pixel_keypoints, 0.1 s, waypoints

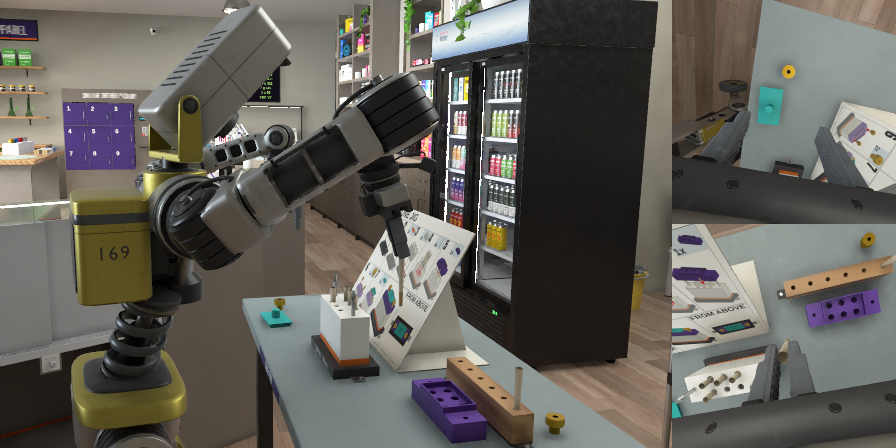R 114 45 1152, 28 93 22, 24 15 -96, 11. L -134 2 1583, -1 99 16, 97 -3 24, 72. Base. Camera 479, 1 -99 -16

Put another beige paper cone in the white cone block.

R511417556526507553530511558 L444426500 B500500500
